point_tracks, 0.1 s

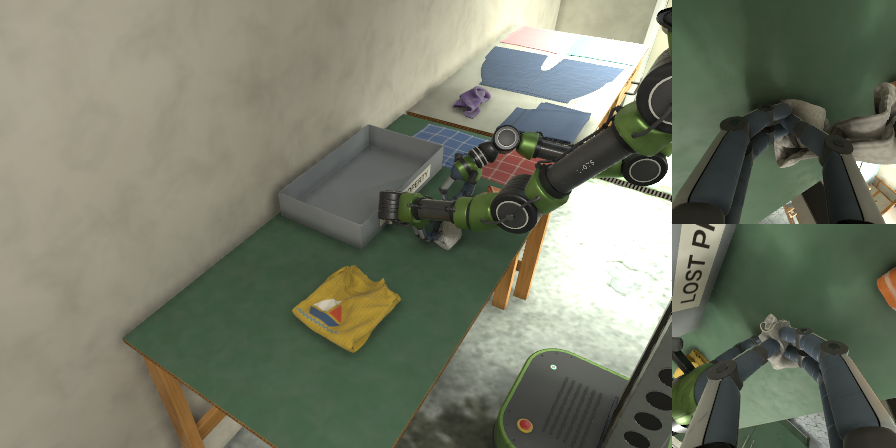R 337 -61 1526, -28 79 54, 93 10 35, 0, tips 0 -12 145, 12 3 147, -12 5 147. L 283 32 1526, 38 56 74, 74 -66 12, 0, tips 0 5 144, 12 -1 145, -12 1 145. Base. Camera 1004, -4 -78 -62
0: (466.9, 167.3, 1.461)
1: (446.8, 201.7, 1.522)
2: (452.6, 202.5, 1.529)
3: (0.000, -0.012, 0.145)
4: (0.012, 0.003, 0.147)
5: (-0.012, 0.005, 0.147)
10: (421.1, 210.2, 1.437)
11: (433.9, 231.6, 1.527)
12: (429.0, 236.1, 1.525)
13: (0.000, 0.005, 0.144)
14: (0.012, -0.001, 0.145)
15: (-0.012, 0.001, 0.145)
base: (0.000, 0.000, 0.000)

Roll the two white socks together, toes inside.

0: (466.9, 167.3, 1.462)
1: (446.7, 201.7, 1.522)
2: (452.5, 202.5, 1.529)
3: (0.000, -0.002, 0.141)
4: (0.012, -0.006, 0.143)
5: (-0.012, -0.004, 0.143)
10: (421.5, 211.1, 1.439)
11: (434.3, 232.5, 1.529)
12: (429.3, 237.0, 1.526)
13: (0.000, -0.006, 0.139)
14: (0.012, 0.005, 0.142)
15: (-0.012, 0.008, 0.142)
